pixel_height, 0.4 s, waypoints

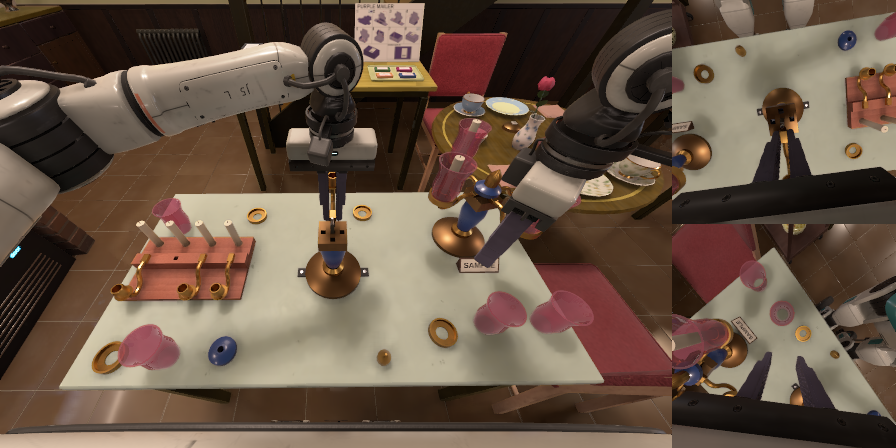R 253 325 223, 0 100 0, -71 0 -71, 45. L -6 352 326, 0 100 1, -100 0 -1, 13. Base. Head 0 50. Camera 552, 0 77 64, 100 0 0

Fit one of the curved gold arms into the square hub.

R492247227500500500500 L332215189500500500487 B500500500
